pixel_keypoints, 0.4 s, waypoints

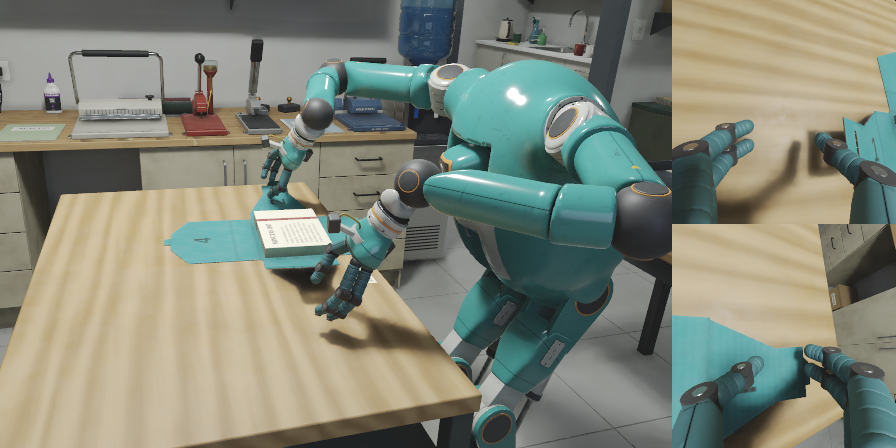R -160 -99 1462, -51 62 60, -17 -75 63, 43, tips 0 -31 146, 12 30 147, -12 30 147. L -20 110 952, -61 72 34, -21 -56 80, 66, tips 0 42 145, 12 -41 147, -12 -41 147. Base. Camera 1335, 4 -93 -36

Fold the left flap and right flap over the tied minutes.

R462366518440437497436408514t500489500i500511500m500512499 L533521500481577498492627502i500500500m500500500 B500500500
